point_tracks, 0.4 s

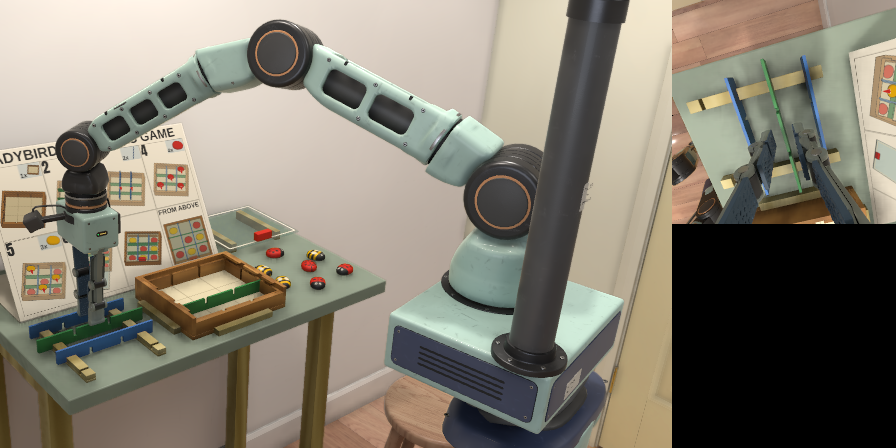R -407 139 1337, -8 92 39, -68 -34 65, 25. Camera 731, 8 -92 -38
0: (87.0, 240.8, 1.291)
1: (96.3, 312.0, 1.323)
2: (83.2, 301.1, 1.352)

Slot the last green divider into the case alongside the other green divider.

0: (88.2, 254.3, 1.300)
1: (97.5, 324.8, 1.332)
2: (84.4, 313.7, 1.362)
